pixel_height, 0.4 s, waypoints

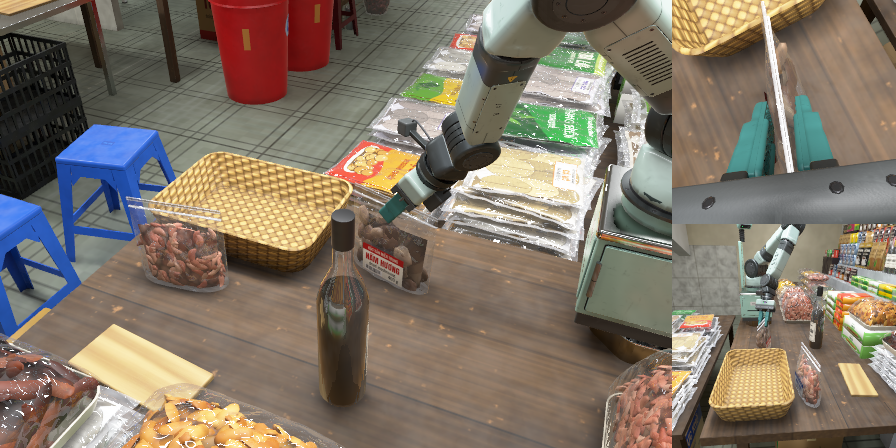R 99 608 868, -43 82 37, 65 0 76, 21. Camera 757, 0 59 81, 100 0 0

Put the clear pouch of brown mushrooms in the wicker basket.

R393202163500500500479
